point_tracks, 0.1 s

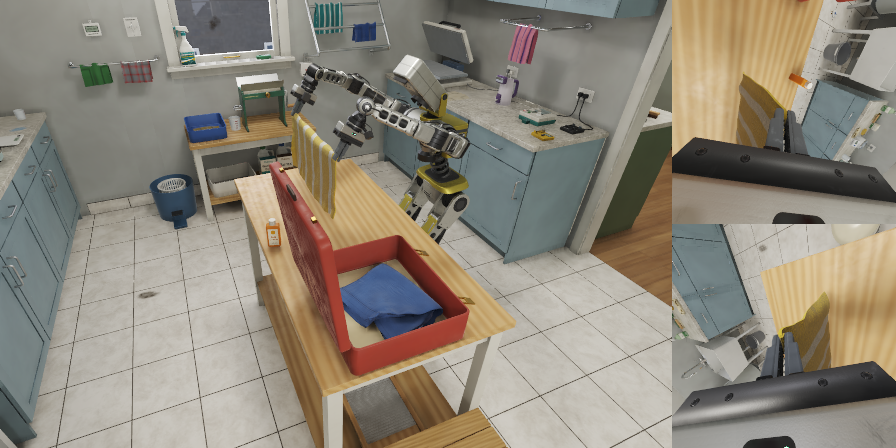R -193 -511 1898, -48 82 31, 79 25 56, 4. L 4 -244 1499, -48 82 31, -79 -25 -56, 4. Base. Camera 1818, -1 -83 -56
0: (305.3, 89.2, 1.861)
1: (291.2, 111.9, 1.891)
2: (295.6, 114.0, 1.905)
10: (352.3, 127.4, 1.462)
11: (333.5, 155.5, 1.492)
12: (338.6, 157.7, 1.505)
base: (0.000, 0.000, 0.000)

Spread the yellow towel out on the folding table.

0: (305.4, 89.2, 1.861)
1: (291.6, 112.0, 1.892)
2: (295.2, 113.7, 1.903)
10: (352.4, 127.4, 1.462)
11: (333.9, 155.6, 1.493)
12: (338.2, 157.5, 1.504)
